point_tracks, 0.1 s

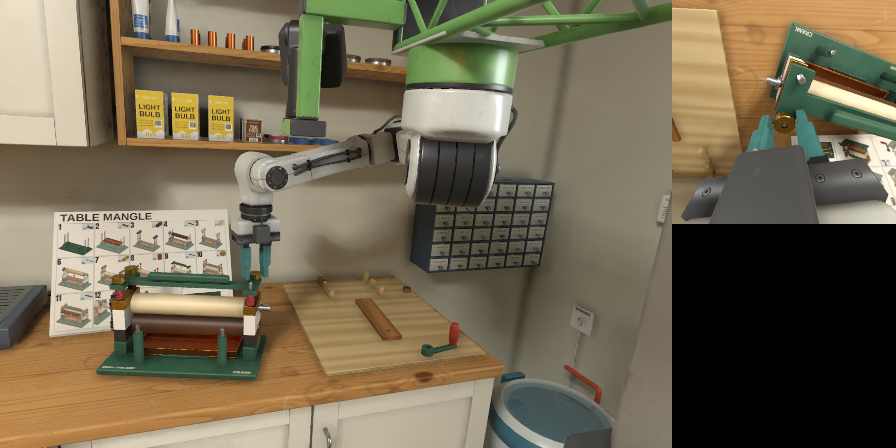R -179 106 931, -6 97 24, -86 7 -50, 31. Base. Camera 1423, 6 -97 -23
0: (254.9, 218.0, 0.902)
1: (265.0, 269.3, 0.944)
2: (242.8, 272.2, 0.918)
base: (0.000, 0.000, 0.000)

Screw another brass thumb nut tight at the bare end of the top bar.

0: (254.6, 218.1, 0.903)
1: (261.7, 267.8, 0.953)
2: (245.9, 274.1, 0.910)
